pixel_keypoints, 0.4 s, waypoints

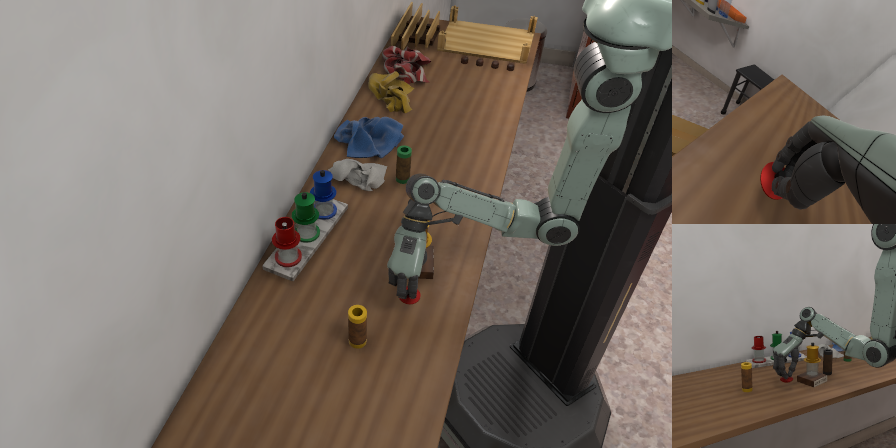R 188 165 1608, 2 71 70, -36 66 -66, 5, tips 20 43 148, 31 66 150, 8 66 150, -13 49 70. Base. Camera 2180, -3 -71 -70

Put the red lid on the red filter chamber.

R538505498540551496537558500t501509497i499495498m500496498r500503497
